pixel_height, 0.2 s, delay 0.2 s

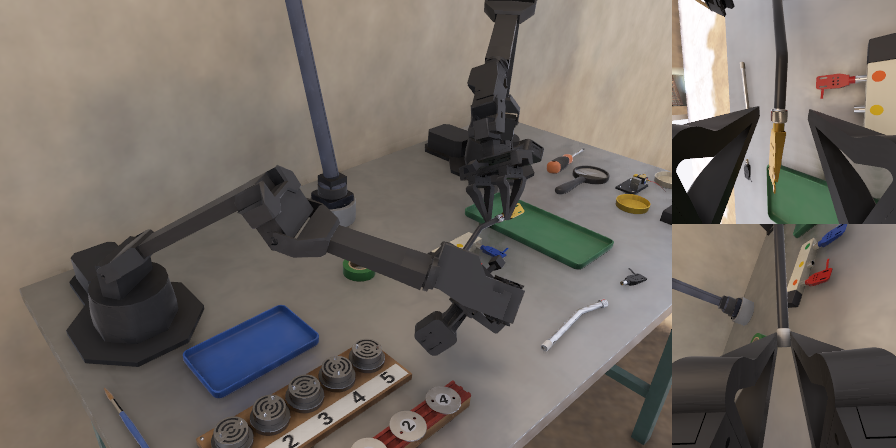R 180 549 757, -16 44 89, 67 71 -23, 11. L 287 517 896, 6 80 -60, -47 55 68, 44. Camera 634, 0 51 86, 100 1 0

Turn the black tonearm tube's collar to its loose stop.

R451270097478501484495 L500201139517500513500
